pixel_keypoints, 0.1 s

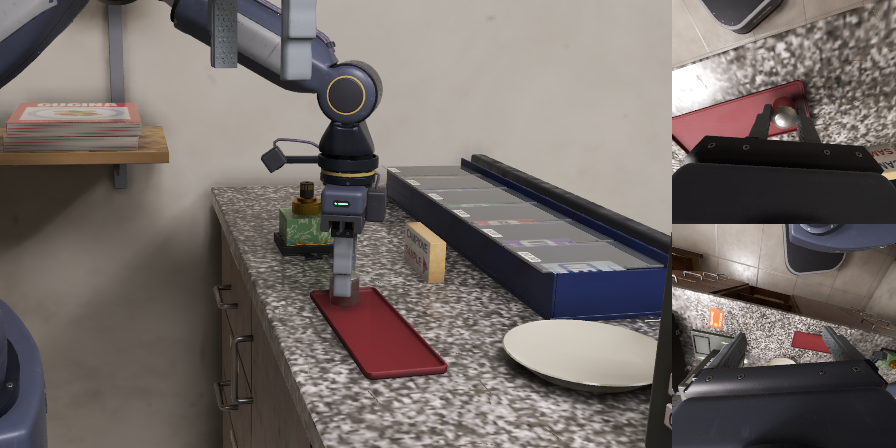R -59 -125 647, -3 97 25, -52 -22 82, 110. L 10 67 1024, -3 97 25, 12 -24 96, 34. Camera 348, 3 -97 -25

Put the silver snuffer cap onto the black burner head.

R422083500463260500386243500 L510393501508537485506544517
